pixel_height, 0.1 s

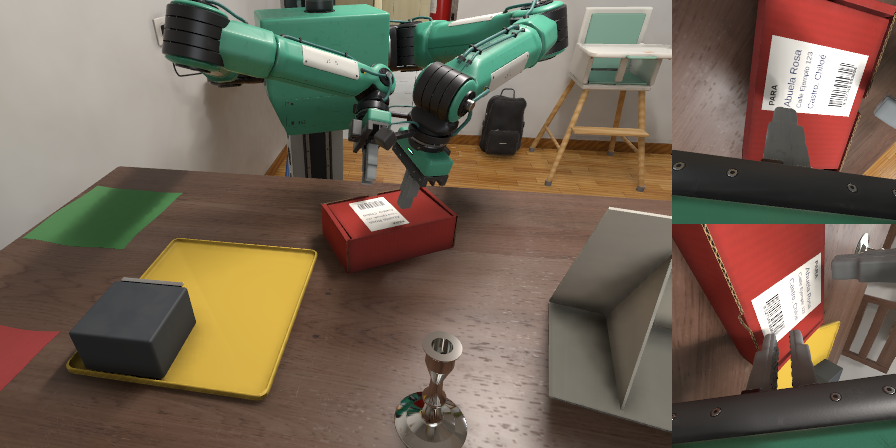R 57 388 780, -8 66 -75, 25 -71 -65, 12. L 116 390 685, -20 97 15, -33 -21 92, 0. Base. Camera 504, -1 54 84, 100 2 0

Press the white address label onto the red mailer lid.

R371186102506503503500 L421181143497500497501 B500500500
